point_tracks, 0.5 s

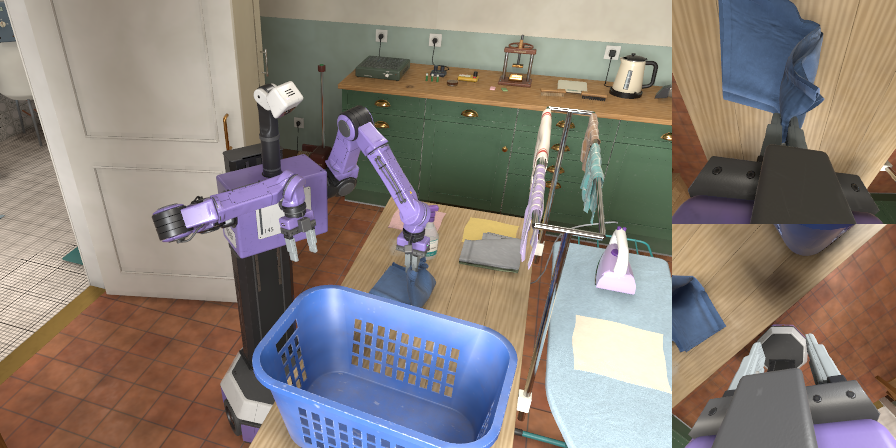R -96 84 1666, 16 92 36, -76 35 -55, 60. L 246 145 1821, 2 85 52, 89 22 -41, 11. Base. Camera 2032, -1 -85 -53
0: (294.9, 213.8, 1.624)
1: (313.1, 246.2, 1.688)
2: (291.7, 256.4, 1.644)
10: (412.6, 236.7, 1.759)
11: (415.3, 269.0, 1.815)
12: (406.3, 266.6, 1.828)
base: (0.000, 0.000, 0.000)

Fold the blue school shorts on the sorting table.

0: (294.7, 213.7, 1.624)
1: (313.0, 246.1, 1.689)
2: (291.6, 256.3, 1.645)
10: (387.2, 237.1, 1.807)
11: (390.9, 268.7, 1.862)
12: (382.9, 266.7, 1.874)
